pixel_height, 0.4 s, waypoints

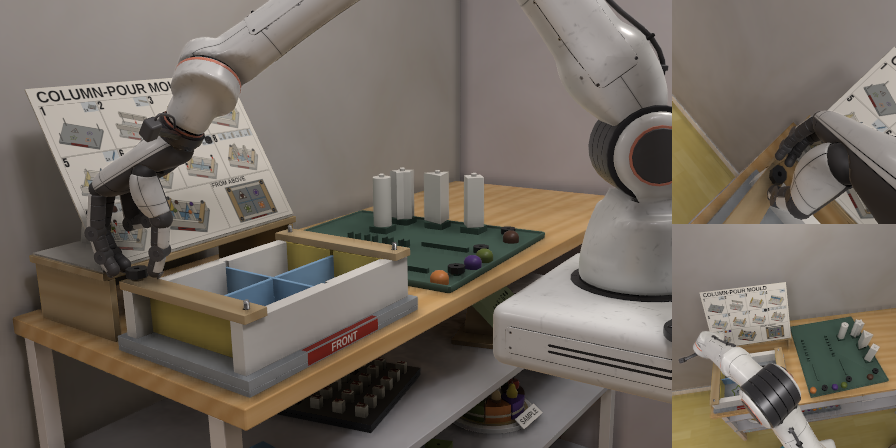R -298 295 1041, 0 100 0, -91 0 40, 42, tips 20 35 177, 34 98 178, 9 98 178, -14 58 90, -31 57 81. Base. Camera 426, -1 23 97, 100 4 0

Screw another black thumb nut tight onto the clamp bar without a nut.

R148241157500500500499t500500500i500500500m500500500r500499503l501500502 B500500500
